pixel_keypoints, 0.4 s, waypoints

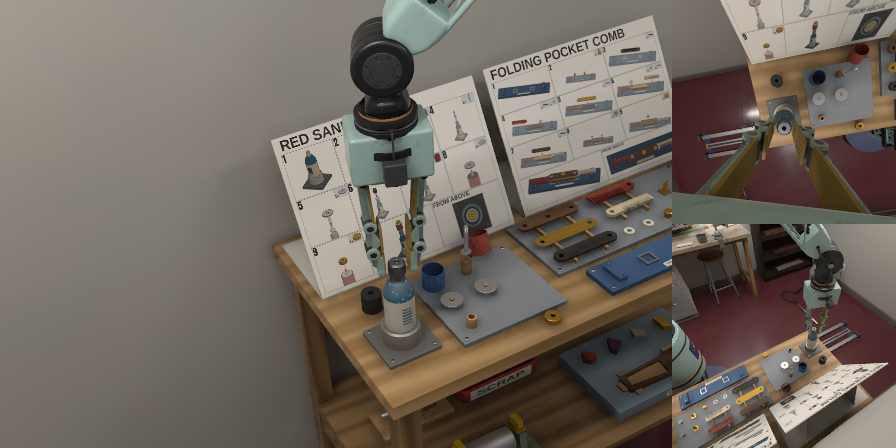R 93 50 1323, 10 81 58, 99 -15 5, 36. Camera 994, -10 -81 -58

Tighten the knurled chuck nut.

R554452500547559489570533511
